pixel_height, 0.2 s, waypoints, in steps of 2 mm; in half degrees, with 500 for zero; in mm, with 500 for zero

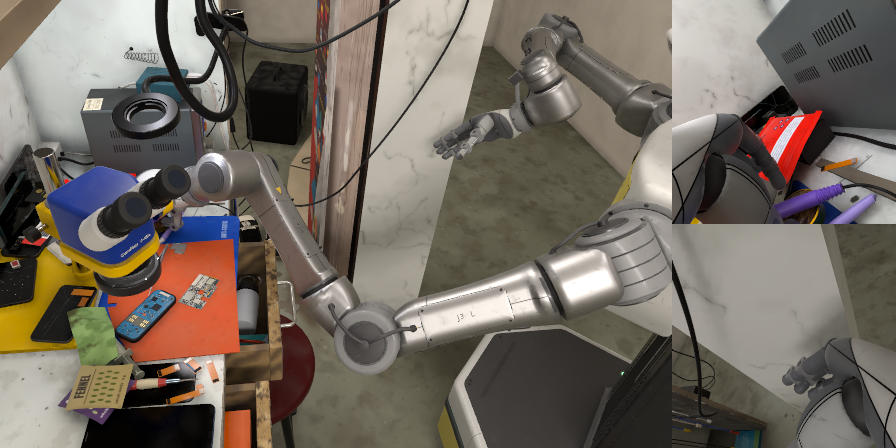R 291 568 965, -78 53 -34, -9 44 90, 104, tips 9 -10 133, 25 112 135, 7 113 135, -11 113 131. L -296 612 730, -31 94 15, 90 34 -27, 17, tips 16 -26 123, 18 -72 124, 6 -47 80, -11 -43 71. Camera 1360, 4 64 77, 100 -7 0

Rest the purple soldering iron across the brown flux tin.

R449148396500500500500 L155210382500500499499t500498500i500500500m500500500r500500500
